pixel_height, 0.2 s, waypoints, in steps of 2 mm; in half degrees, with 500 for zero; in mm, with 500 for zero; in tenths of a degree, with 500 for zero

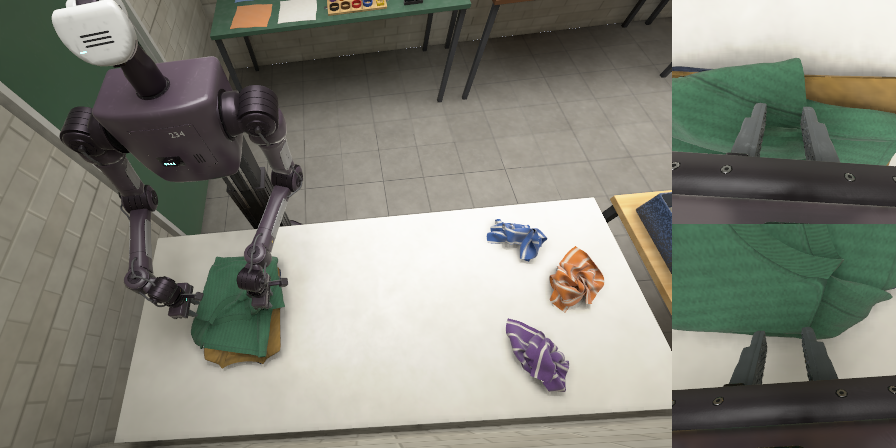R -614 1120 244, 0 100 -7, 5 -7 -100, 33. L -338 1117 271, 0 100 -6, 5 -6 -100, 33. Base. Camera 2014, -8 89 45, 100 9 0

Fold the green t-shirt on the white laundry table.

R197309435503500500500 L270300440503500500500 B500500500
